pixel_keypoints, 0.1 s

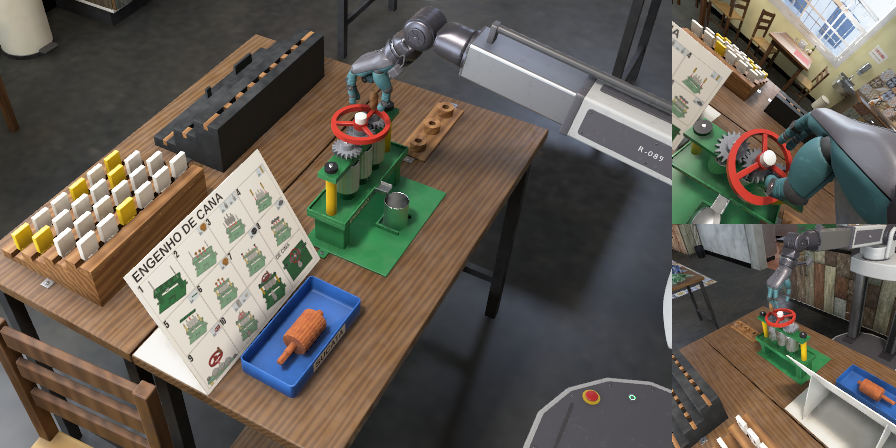R 68 -262 1675, 0 71 71, -86 -36 36, 48, tips 15 16 122, 24 79 123, 6 79 123, -8 30 72, -17 31 63. Base. Camera 1324, 0 -71 -70

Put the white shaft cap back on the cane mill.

R547234481563318479527299484t500489500i500511500m501512500r500501503l500501503 B500500500
